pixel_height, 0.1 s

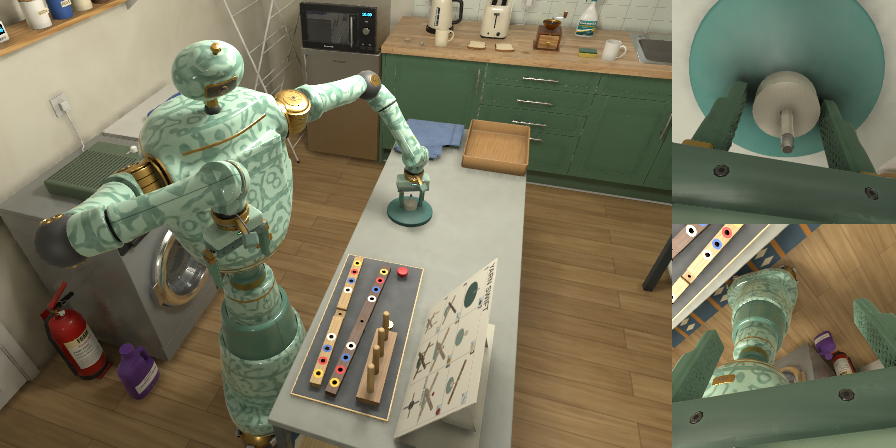R -215 685 678, 0 100 0, -69 0 -72, 110. L 244 1082 1374, 0 100 2, -100 0 -2, 60. Base. Camera 1127, -2 65 76, 100 3 0

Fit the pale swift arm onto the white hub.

R241264442 L410202047500500500500 B500500500
